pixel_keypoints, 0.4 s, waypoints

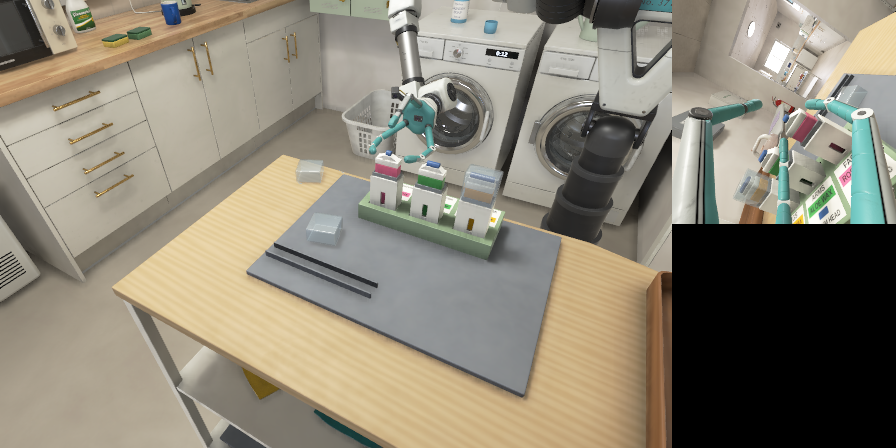R 114 -164 848, -51 55 -67, 3 79 62, 75, tips 0 -44 200, 38 22 199, -38 22 200. Base. Camera 601, -3 -77 -64

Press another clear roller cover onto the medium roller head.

R533312495486303528492371537t500495500i505503500m495503500 B500500500
